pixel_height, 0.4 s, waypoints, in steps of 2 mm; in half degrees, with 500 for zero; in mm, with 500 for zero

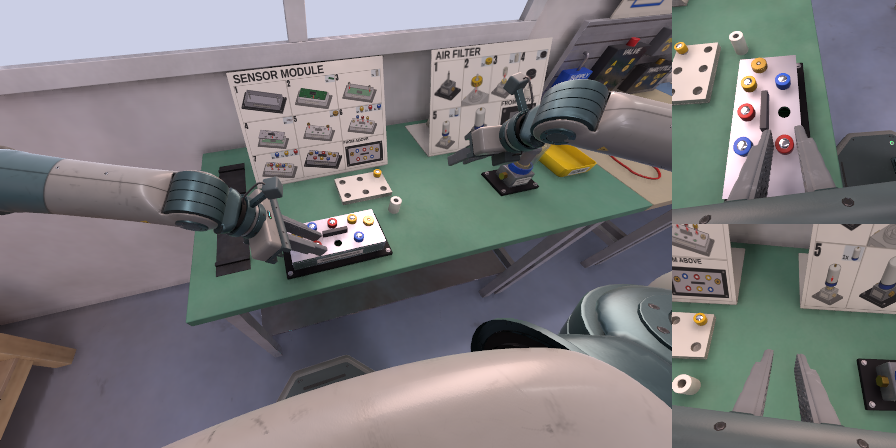R 313 394 497, -10 79 60, 99 1 16, 28. L -41 456 287, 60 77 22, 34 0 -94, 28. Camera 1376, 0 80 60, 100 0 0

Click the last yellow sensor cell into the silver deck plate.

R459158491 L327218479500487500515
